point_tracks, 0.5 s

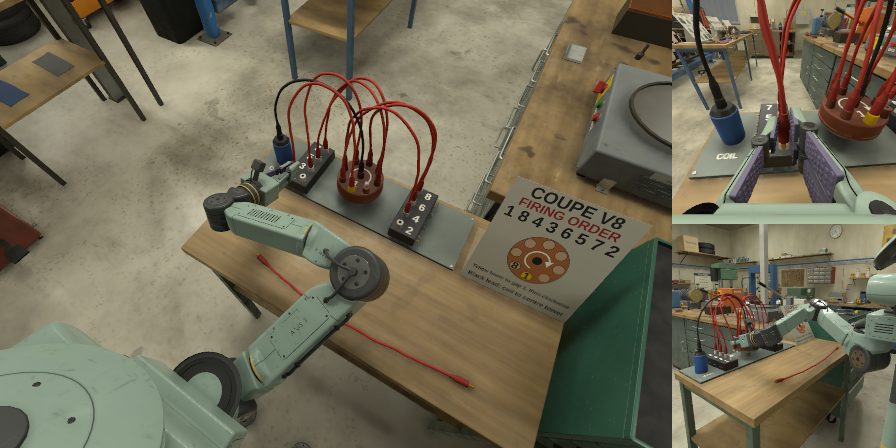R -127 -154 912, 55 -52 66, 82 49 -30, 14. Base. Camera 851, -1 -51 -86
0: (259.2, 186.8, 0.834)
1: (284.8, 165.0, 0.917)
2: (294.2, 170.3, 0.907)
base: (0.000, 0.000, 0.000)

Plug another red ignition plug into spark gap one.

0: (268.2, 186.6, 0.872)
1: (294.4, 164.3, 0.947)
2: (299.8, 167.4, 0.941)
